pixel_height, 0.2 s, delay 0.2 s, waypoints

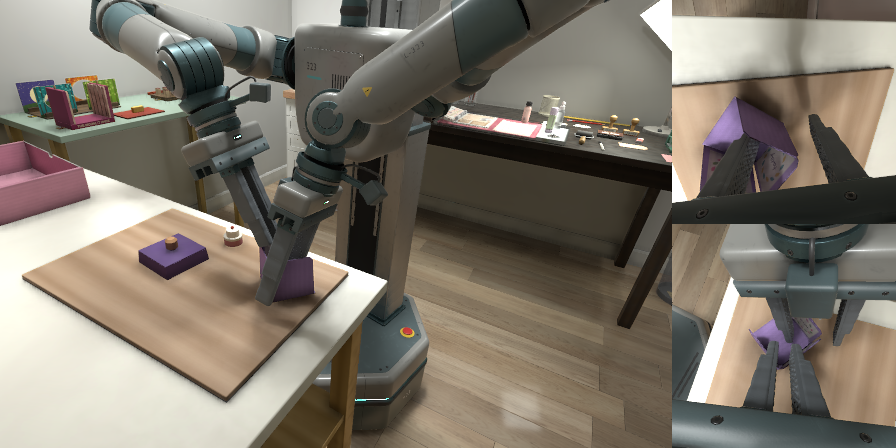R -92 309 536, 40 90 -19, -40 -2 -92, 14. L -72 365 479, -31 94 -14, -35 -25 -90, 60. Camera 404, 2 47 88, 100 -4 0

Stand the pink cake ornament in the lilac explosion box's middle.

R268239085501500501501 L296263073505500485501
